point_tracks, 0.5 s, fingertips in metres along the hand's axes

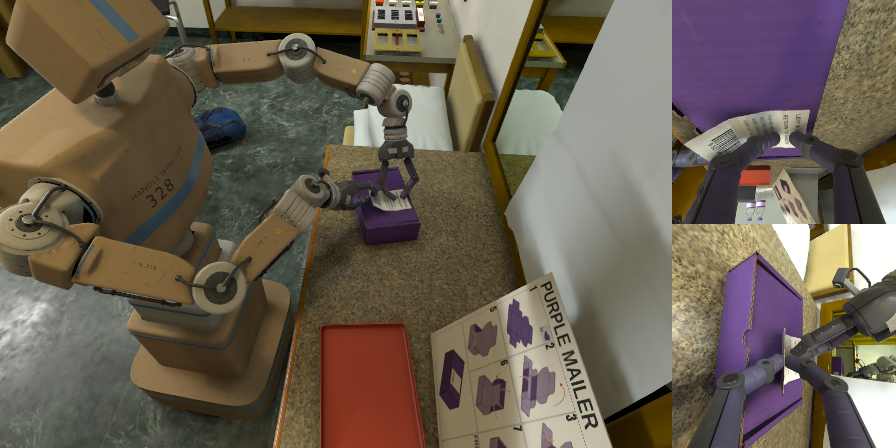R 90 -73 982, 68 -5 73, 57 -60 -56, 0, tips 0 -7 145, 0 8 146. L 166 -76 1007, 9 95 31, 99 -12 8, 9, tips 0 14 143, 0 -12 144. Base. Camera 785, 0 -66 -75
0: (338.7, 194.7, 0.894)
1: (367.2, 197.5, 0.987)
2: (371.9, 192.5, 0.976)
3 thumb: (0.000, -0.007, 0.145)
4 index: (0.000, 0.008, 0.146)
10: (395.2, 149.4, 0.969)
11: (402.3, 193.9, 1.008)
12: (391.7, 195.1, 1.006)
13 thumb: (0.000, 0.014, 0.143)
14 index: (0.000, -0.012, 0.144)
base: (0.000, 0.000, 0.000)

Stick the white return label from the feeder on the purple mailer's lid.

0: (339.8, 193.1, 0.890)
1: (364.7, 199.8, 0.992)
2: (376.6, 187.2, 0.964)
3 thumb: (0.000, -0.027, 0.145)
4 index: (0.000, 0.020, 0.146)
10: (394.4, 150.6, 0.973)
11: (405.3, 194.5, 1.012)
12: (386.3, 196.6, 1.008)
13 thumb: (0.000, 0.026, 0.149)
14 index: (0.000, -0.023, 0.148)
